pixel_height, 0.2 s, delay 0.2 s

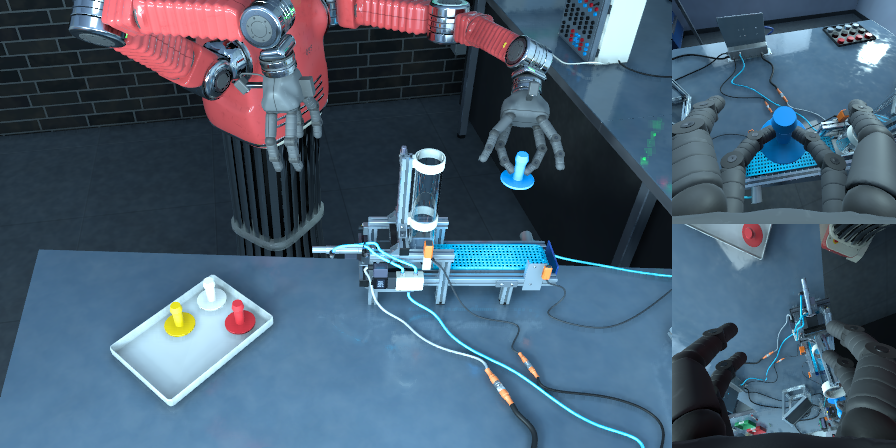R -71 661 975, 16 98 -5, 29 0 96, 92, tips 18 -56 147, 18 52 147, -18 52 147, -18 -52 147. L 360 747 1041, -15 53 -83, -99 0 17, 126, tips 18 75 146, 18 -70 148, -18 -15 149, -18 15 149. Camera 1081, 0 66 76, 100 0 0

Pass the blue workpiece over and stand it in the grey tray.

R314123445497470484473t500512500i500483500m500483500r500517500 L490128404500534500500t500499500i500500500m500513496r500487495
